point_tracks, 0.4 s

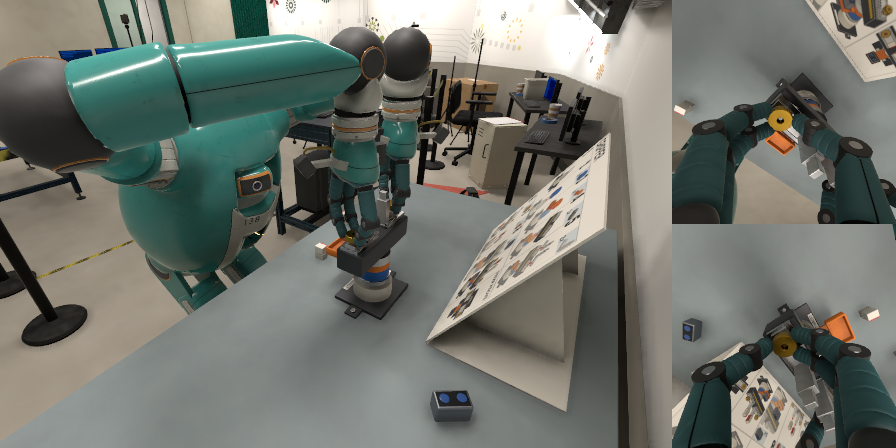R 27 12 508, 2 87 50, -41 -45 79, 18, tips 0 -19 145, 12 15 146, -12 16 146. L 104 -41 597, 2 87 50, 10 50 -86, 18, tips 0 16 145, 12 -20 147, -12 -17 146. Base. Camera 433, -2 -87 -50
0: (353.6, 154.9, 0.449)
1: (358.5, 236.9, 0.493)
2: (347.2, 225.4, 0.523)
3: (0.000, -0.019, 0.145)
4: (0.012, 0.015, 0.146)
5: (-0.012, 0.016, 0.146)
10: (398.1, 133.7, 0.537)
11: (395.7, 205.2, 0.581)
12: (390.5, 196.0, 0.614)
13: (0.000, 0.016, 0.145)
14: (0.012, -0.020, 0.147)
15: (-0.012, -0.017, 0.146)
base: (0.000, 0.000, 0.000)

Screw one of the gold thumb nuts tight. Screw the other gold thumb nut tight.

0: (353.4, 154.9, 0.448)
1: (364.8, 234.2, 0.499)
2: (340.8, 228.1, 0.516)
3: (0.000, -0.021, 0.145)
4: (0.012, 0.017, 0.146)
5: (-0.012, 0.017, 0.145)
10: (399.2, 133.4, 0.538)
11: (403.7, 203.8, 0.585)
12: (385.3, 196.9, 0.610)
13: (0.000, 0.019, 0.145)
14: (0.012, -0.021, 0.146)
15: (-0.012, -0.018, 0.145)
